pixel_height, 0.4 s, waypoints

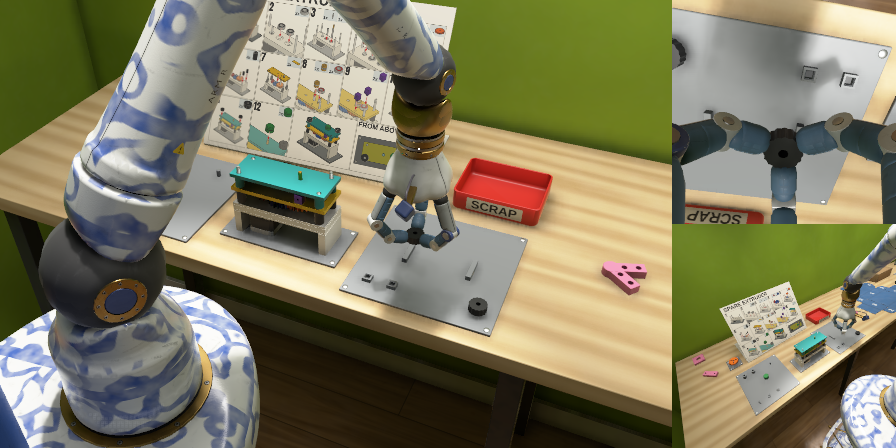R 101 625 764, 1 100 1, -70 0 72, 20, tips 0 -19 132, 16 9 132, -15 8 131. Base. Camera 694, -1 62 79, 100 1 0

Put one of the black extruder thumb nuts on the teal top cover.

R373194112500417499485t500506497i492496495m508496495 B500500500
